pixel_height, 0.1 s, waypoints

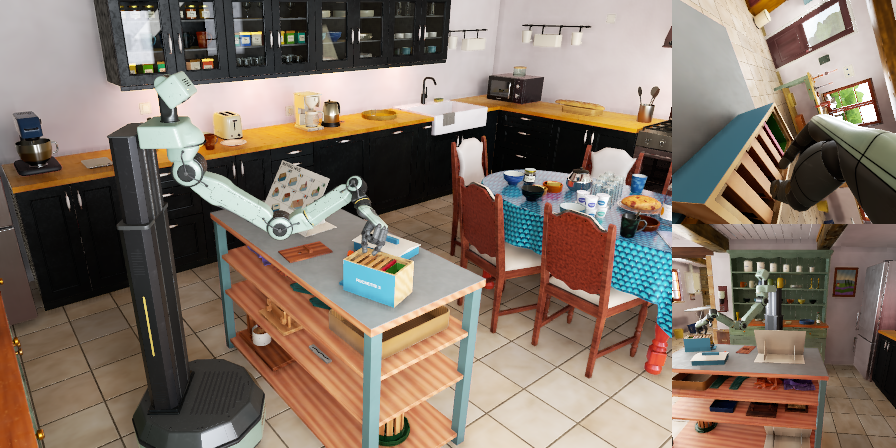R 124 842 1760, -27 86 -43, 79 -6 -61, 9, tips 20 36 149, 21 76 150, 8 52 89, -13 49 80. Base. Camera 1007, 0 39 92, 100 1 0

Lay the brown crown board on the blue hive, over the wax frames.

R368246175499500500507t500494500i499506500m500500499r500500500 B500500500
